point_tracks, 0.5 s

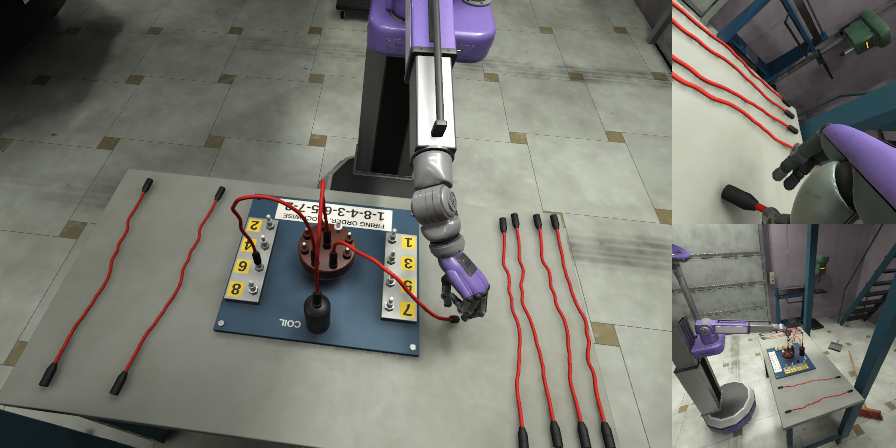R 250 171 807, -13 81 58, 77 45 -46, 26, tips 15 27 122, 23 68 123, 6 68 123, -9 32 78, -18 32 70. Base. Camera 823, 2 -57 -82
0: (476.9, 262.6, 0.737)
1: (447.0, 300.3, 0.817)
2: (467.5, 312.7, 0.796)
3: (0.015, 0.027, 0.122)
4: (0.023, 0.068, 0.123)
5: (0.006, 0.068, 0.123)
6: (-0.009, 0.032, 0.078)
7: (-0.018, 0.032, 0.070)
base: (0.000, 0.000, 0.000)

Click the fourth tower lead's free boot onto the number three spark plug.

0: (482.2, 259.1, 0.771)
1: (447.7, 300.2, 0.833)
2: (467.4, 313.1, 0.810)
6: (-0.009, 0.031, 0.079)
7: (-0.018, 0.032, 0.071)
